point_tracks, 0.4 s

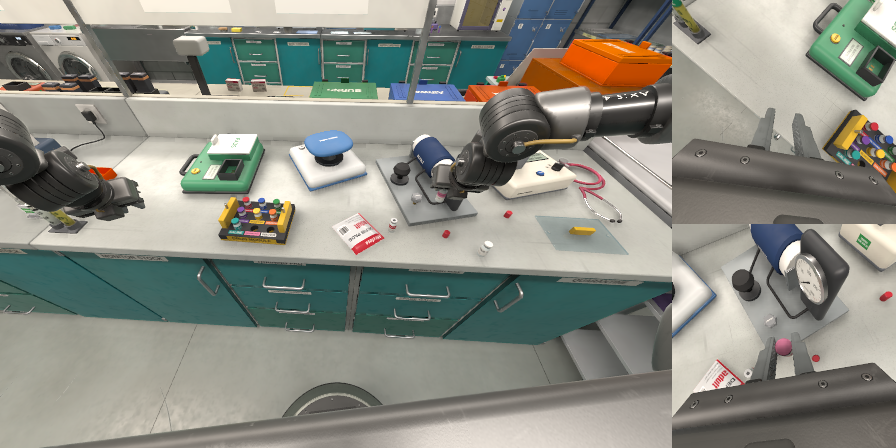R 289 -98 626, 11 4 99, 98 13 -12, 21. L -495 -43 568, -26 11 96, 90 -33 28, 26. Base. Camera 578, 0 -65 -76
0: (462.7, 175.3, 0.506)
1: (435.6, 185.2, 0.628)
2: (451.5, 186.9, 0.623)
10: (94.4, 193.6, 0.453)
11: (141.0, 202.4, 0.575)
12: (119.3, 208.2, 0.562)
base: (0.000, 0.000, 0.000)

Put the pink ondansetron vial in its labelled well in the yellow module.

0: (418.8, 175.0, 0.506)
1: (394.2, 186.0, 0.625)
2: (407.0, 185.3, 0.627)
10: (94.2, 193.6, 0.453)
11: (140.9, 202.3, 0.575)
12: (119.2, 208.1, 0.562)
